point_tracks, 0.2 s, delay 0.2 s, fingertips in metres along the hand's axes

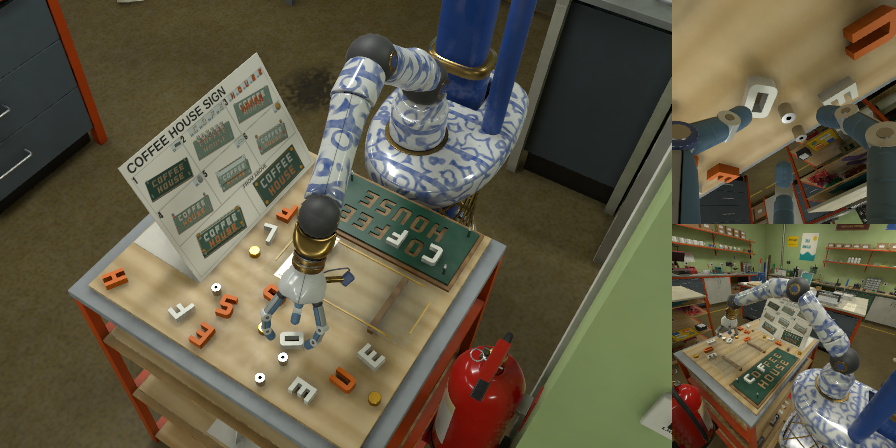R -83 202 1278, -22 86 47, -10 46 -88, 65, tips 0 -40 147, 35 20 147, -35 20 147. Base. Camera 1209, 1 -62 -79
0: (303.5, 278.0, 1.222)
1: (294.7, 316.9, 1.316)
2: (287.5, 343.7, 1.240)
3 thumb: (0.000, -0.040, 0.147)
4 index: (0.035, 0.020, 0.147)
5 middle: (-0.035, 0.020, 0.147)
base: (0.000, 0.000, 0.000)

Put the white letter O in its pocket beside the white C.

0: (290.6, 277.4, 1.221)
1: (305.0, 321.0, 1.307)
2: (275.5, 342.0, 1.246)
5 middle: (-0.036, 0.020, 0.147)
